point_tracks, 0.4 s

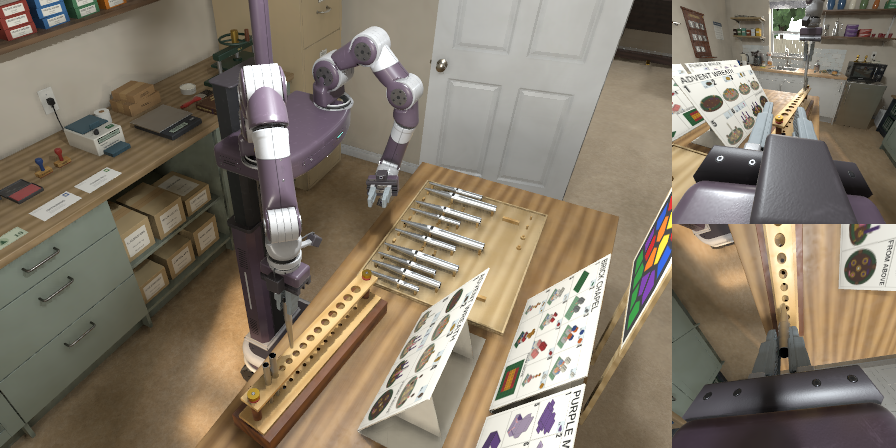R -107 176 1084, -2 79 62, 86 33 -39, 16. L 122 -66 1463, -24 55 -80, -96 -4 26, 31. Base. Camera 1147, 0 -77 -63
0: (283.8, 263.3, 1.010)
1: (279.5, 300.4, 1.092)
2: (293.1, 306.9, 1.077)
10: (383.0, 180.8, 1.559)
11: (367.8, 200.3, 1.470)
12: (384.9, 200.9, 1.456)
base: (0.000, 0.000, 0.000)

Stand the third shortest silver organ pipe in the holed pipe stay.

0: (273.6, 275.4, 0.997)
1: (270.8, 314.8, 1.072)
2: (282.0, 319.5, 1.062)
10: (383.0, 180.9, 1.559)
11: (367.8, 200.4, 1.470)
12: (385.0, 201.0, 1.456)
